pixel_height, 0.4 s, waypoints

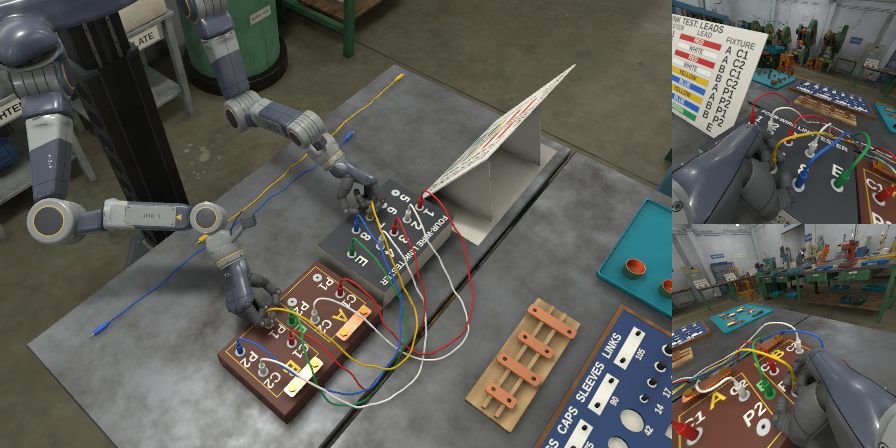R -124 987 555, 71 69 -14, -18 -2 -98, 6, tips 18 31 106, 19 61 107, 6 43 73, -10 41 66, -22 39 59. L 56 962 786, 7 68 -73, -100 3 -7, 6, tips 17 -32 106, 18 -61 107, 6 -43 73, -10 -40 66, -22 -39 59. Base. Camera 1058, 0 78 62, 100 1 0

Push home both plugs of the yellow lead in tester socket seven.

R276313081503501500511t500496501i495511501m500501503r500500500l500500500 L367213107501500503512t500505500i497488502m500499503r500500500l501500500 B501499500
